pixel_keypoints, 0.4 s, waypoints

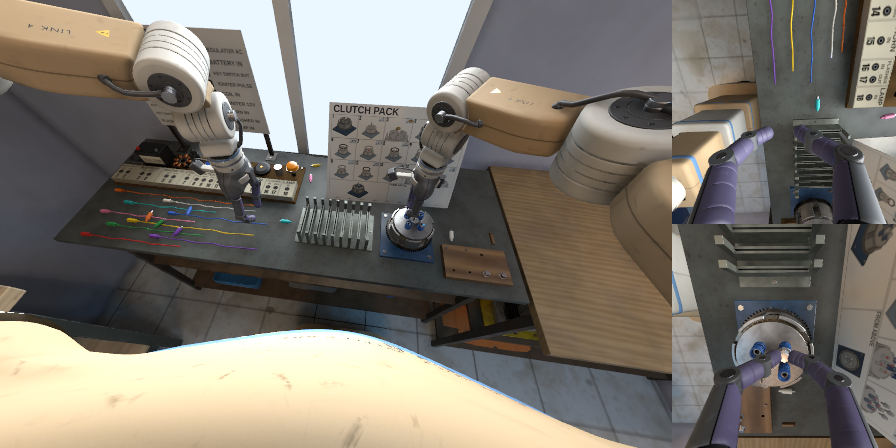R 205 -40 621, 0 54 84, 18 -83 53, 5, tips 0 -10 145, 0 11 146. L -196 -34 536, 0 54 84, 14 -84 53, 23, tips 0 20 146, 0 -20 147. Base. Head 8 57. Camera 1426, 0 -54 -84

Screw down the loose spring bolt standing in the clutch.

R587430499573483496573469503t500497500i500504500 L399423500421467500415488500t500500500i500500500 B500500500
